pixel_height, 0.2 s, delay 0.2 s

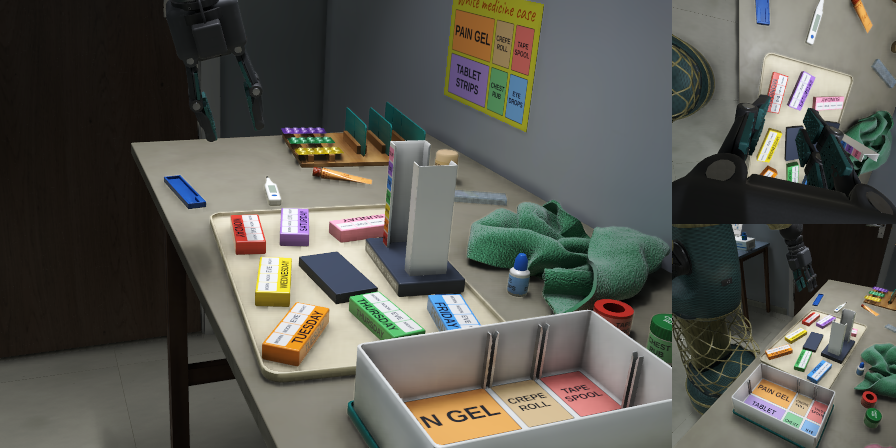R -118 238 966, 22 95 20, 95 -25 16, 46. Camera 419, 2 36 93, 100 -5 0

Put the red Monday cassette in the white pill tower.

R247179090477500525500
